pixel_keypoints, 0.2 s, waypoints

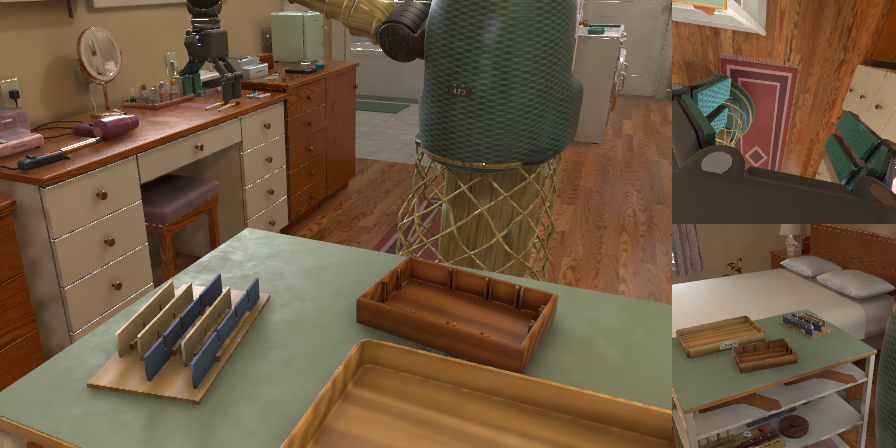R -284 -292 1361, 1 92 39, -83 -21 51, 112. Camera 500, -1 -92 -38

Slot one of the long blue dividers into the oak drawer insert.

R377232461406320465360312460
